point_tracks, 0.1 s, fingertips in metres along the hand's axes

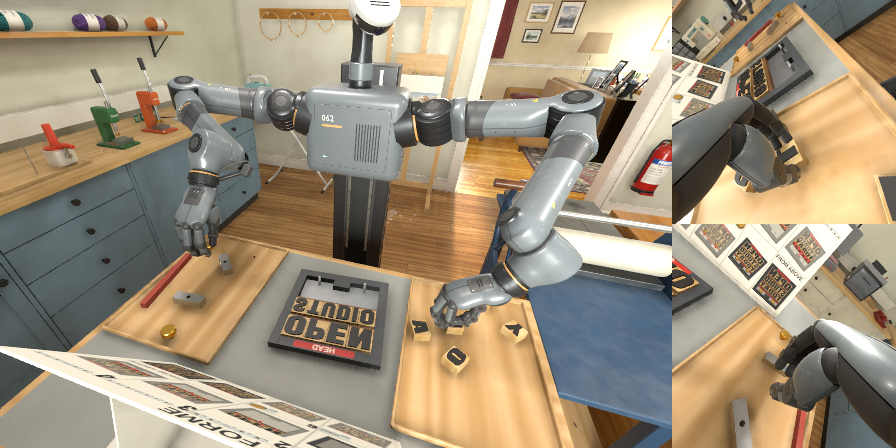R -294 50 688, -2 83 55, -21 53 -82, 18, tips 17 30 123, 25 64 125, 6 64 125, -13 40 67. L 247 199 627, -2 84 55, 100 7 -6, 30, tips 17 -22 123, 25 -68 125, 6 -69 124, -13 -40 67. Base. Camera 538, 2 -84 -55
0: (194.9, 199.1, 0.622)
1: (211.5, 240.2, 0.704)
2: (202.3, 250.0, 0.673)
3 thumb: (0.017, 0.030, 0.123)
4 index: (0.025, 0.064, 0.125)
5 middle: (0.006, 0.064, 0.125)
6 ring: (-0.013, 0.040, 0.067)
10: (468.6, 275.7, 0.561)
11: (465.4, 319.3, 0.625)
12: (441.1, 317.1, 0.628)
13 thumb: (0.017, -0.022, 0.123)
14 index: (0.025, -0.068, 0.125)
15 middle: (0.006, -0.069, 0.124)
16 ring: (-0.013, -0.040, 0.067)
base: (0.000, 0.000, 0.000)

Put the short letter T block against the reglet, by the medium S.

5 middle: (0.006, 0.064, 0.124)
10: (469.5, 273.4, 0.558)
11: (462.3, 317.1, 0.622)
12: (445.7, 315.7, 0.624)
13 thumb: (0.018, -0.036, 0.121)
14 index: (0.024, -0.062, 0.123)
15 middle: (0.006, -0.064, 0.122)
16 ring: (-0.013, -0.040, 0.064)
